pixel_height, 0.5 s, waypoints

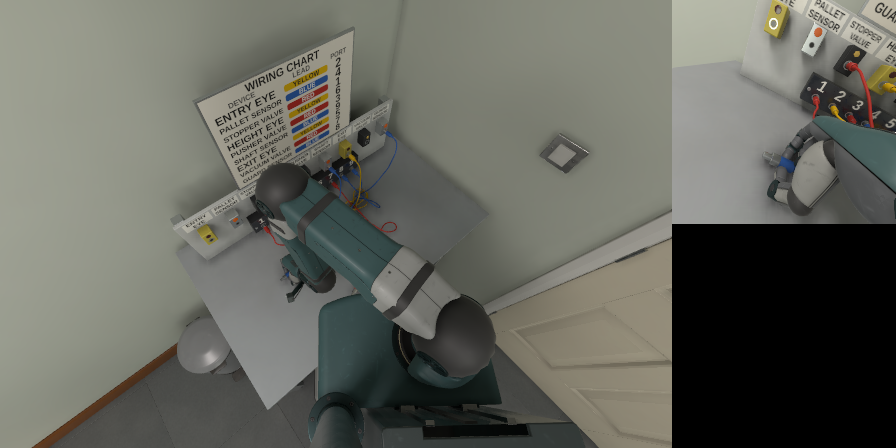R -162 945 309, -26 96 -8, -52 -6 85, 4, tips 18 32 105, 18 60 108, 6 44 68. Camera 941, 0 88 47, 100 0 0

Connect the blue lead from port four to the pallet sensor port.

R286275000482541552500t500499501i500498499m500500504
